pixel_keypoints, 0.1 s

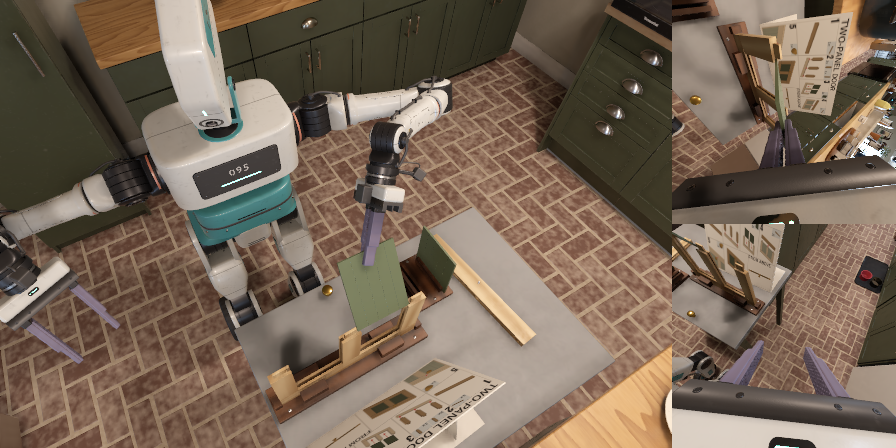R -474 225 846, 45 73 51, -62 67 -41, 74. L 67 75 930, -15 97 21, 41 25 -88, 4. Base. Camera 1171, -2 -56 -83

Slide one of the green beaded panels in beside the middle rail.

R211611500 L538472496531555504527550497 B500500500
